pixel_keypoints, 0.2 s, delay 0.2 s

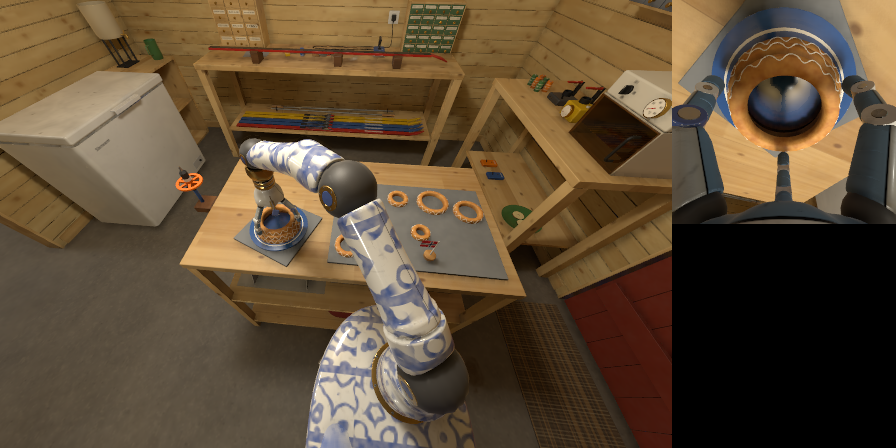R -206 -25 768, 0 61 79, -100 -8 6, 139, tips 0 -79 147, 67 38 147, -67 38 147. Base. Head 6 53. Camera 1528, 0 -60 -80

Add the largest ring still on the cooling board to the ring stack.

R452437482482478485433474484t500498499i501502500m498502500 B500500500 E500500
